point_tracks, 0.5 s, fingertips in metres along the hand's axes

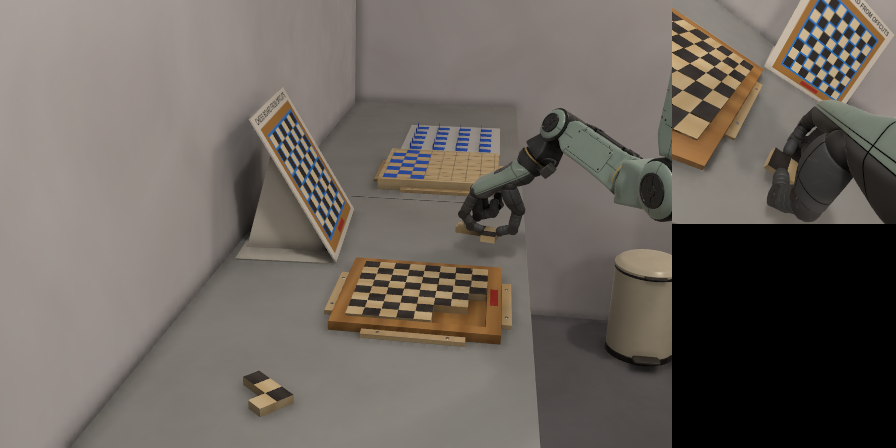R 319 22 1723, -2 94 35, -94 -14 32, 12, tips 22 34 129, 23 77 131, 8 54 76, -14 51 67. Base. Camera 660, 0 -94 -34
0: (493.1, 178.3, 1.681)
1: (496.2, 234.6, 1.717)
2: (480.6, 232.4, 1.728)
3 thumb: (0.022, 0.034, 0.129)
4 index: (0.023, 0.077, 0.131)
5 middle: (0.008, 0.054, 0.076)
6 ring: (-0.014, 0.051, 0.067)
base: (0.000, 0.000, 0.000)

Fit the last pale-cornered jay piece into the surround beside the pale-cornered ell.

0: (470.9, 186.4, 1.622)
1: (471.0, 244.6, 1.658)
2: (462.6, 242.0, 1.671)
3 thumb: (0.024, 0.049, 0.123)
4 index: (0.026, 0.062, 0.124)
6 ring: (-0.014, 0.051, 0.068)
